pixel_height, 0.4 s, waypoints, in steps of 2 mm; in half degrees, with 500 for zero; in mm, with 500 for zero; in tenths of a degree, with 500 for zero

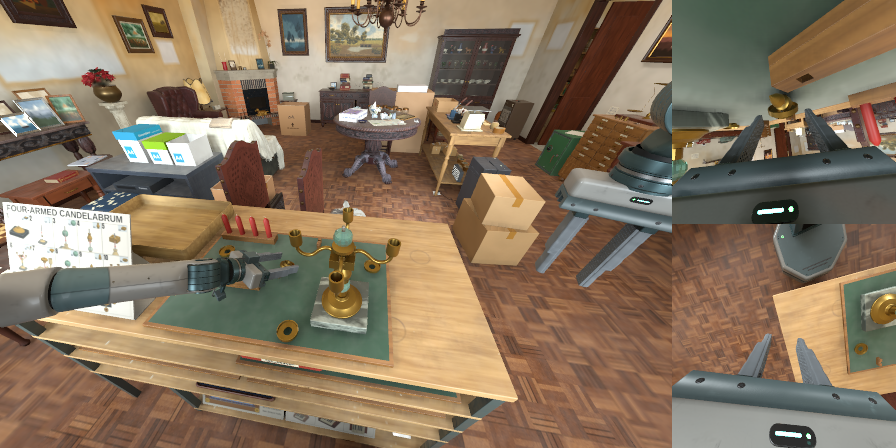R 391 296 259, 0 100 0, -85 0 52, 46. L -166 551 517, 59 50 64, -74 0 68, 77. Base. Camera 1444, 0 60 80, 100 0 0

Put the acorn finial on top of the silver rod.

R562269574 L286266436500500500500 B500500500
